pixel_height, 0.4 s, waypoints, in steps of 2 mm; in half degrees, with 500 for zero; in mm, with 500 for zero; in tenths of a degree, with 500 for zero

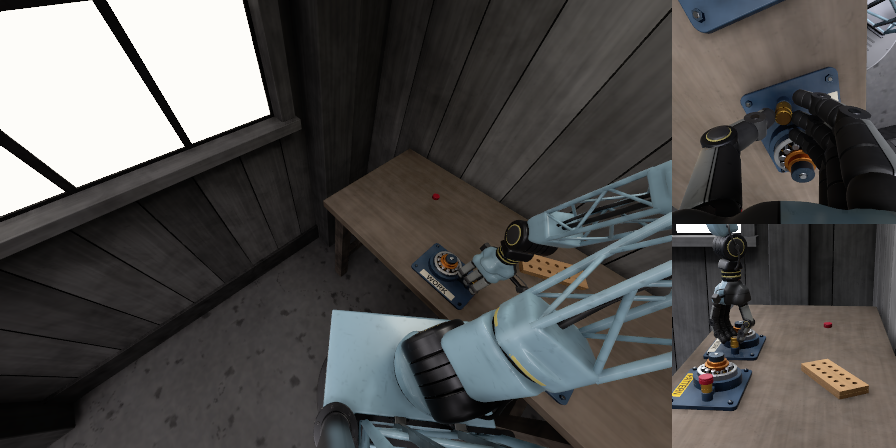R 492 756 302, 0 100 0, -95 0 -31, 20, tips 0 -23 176, 30 19 178, 0 20 179, -30 19 178. Base. Camera 1689, 0 81 58, 100 0 0

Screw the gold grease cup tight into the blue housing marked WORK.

R474279466500554500482t500528487i500487495m500485494r500488495 B500500500
